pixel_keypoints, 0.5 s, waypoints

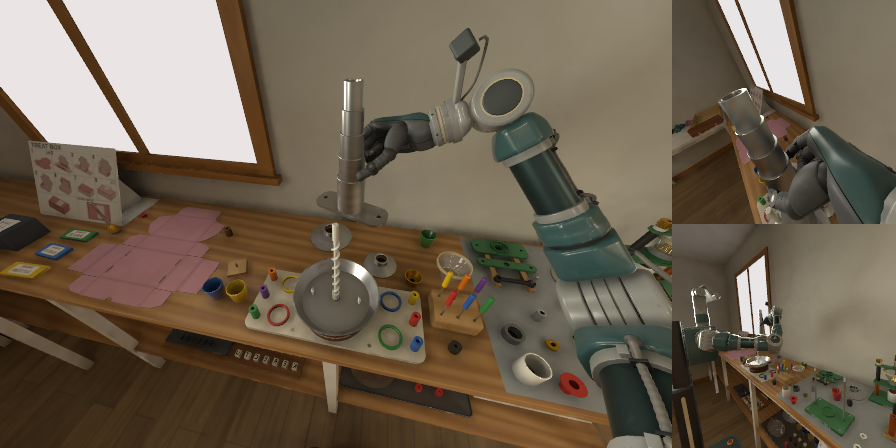R 32 -101 395, -71 70 10, -48 -58 66, 25, tips 15 19 124, 15 74 125, 7 45 63, -10 42 56, -22 42 51. Base. Camera 605, 0 -75 -66

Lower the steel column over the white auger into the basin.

R542318435510413398496405365t504528492i503471491m500500500r500500500l500500500 B500500500
